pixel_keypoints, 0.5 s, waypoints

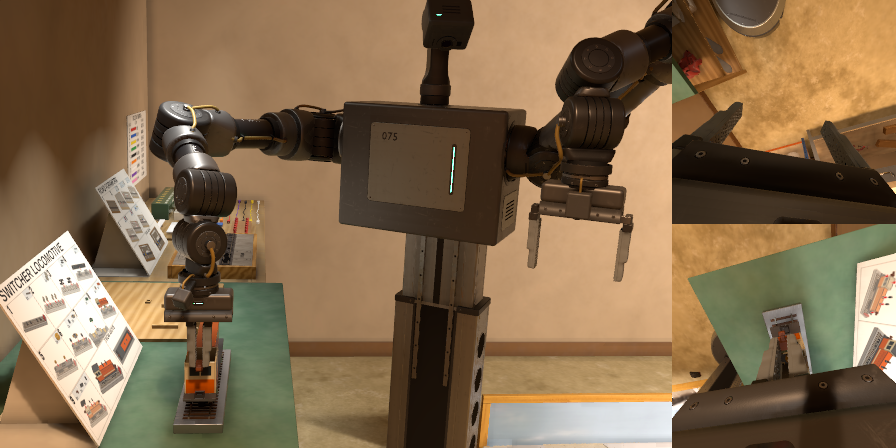R -233 230 1180, -4 98 19, -99 -2 -11, 11. L 350 61 1015, -4 98 21, 89 13 -44, 110. Base. Camera 605, 4 -98 -21

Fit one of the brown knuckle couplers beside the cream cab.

R364619506370719506357719507 L745440500 B500500500
